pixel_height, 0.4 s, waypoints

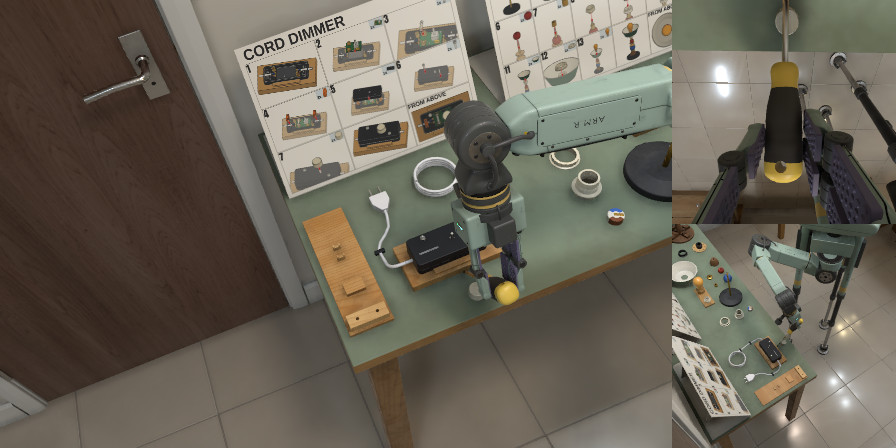R 114 824 470, 11 95 -31, 94 0 35, 32. Base. Camera 966, -12 80 58, 99 15 0

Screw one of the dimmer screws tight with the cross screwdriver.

R473226180528500510468
